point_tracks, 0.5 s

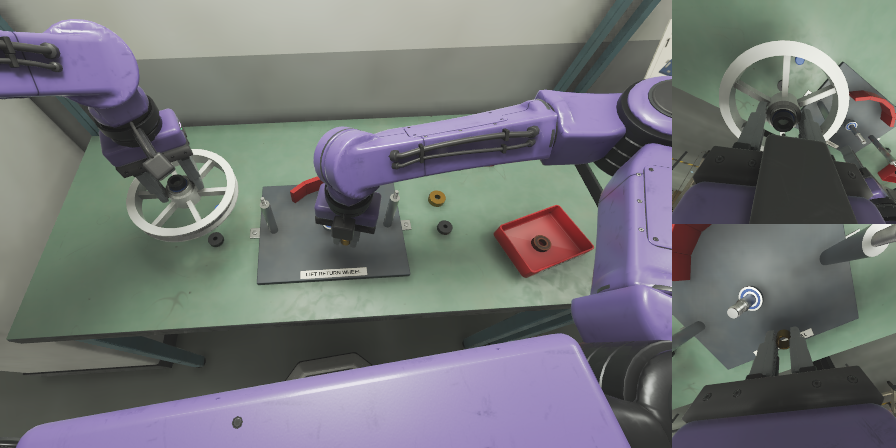R 18 23 576, 0 48 88, 98 18 -10, 20. L -255 -63 512, 0 49 87, 90 -38 21, 47. Base. Head -9 61. Camera 599, 0 -48 -87
0: (347.4, 199.7, 0.471)
1: (334.3, 233.6, 0.578)
2: (355.8, 237.6, 0.575)
10: (137.6, 129.3, 0.408)
11: (198.6, 177.1, 0.519)
12: (157.0, 192.0, 0.505)
base: (0.000, 0.000, 0.000)
head: (-0.158, 1.065)

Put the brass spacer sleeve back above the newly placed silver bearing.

0: (327.6, 150.3, 0.464)
1: (323.4, 195.0, 0.570)
2: (334.3, 196.8, 0.568)
10: (137.2, 128.9, 0.407)
11: (195.2, 178.0, 0.518)
12: (160.0, 190.5, 0.506)
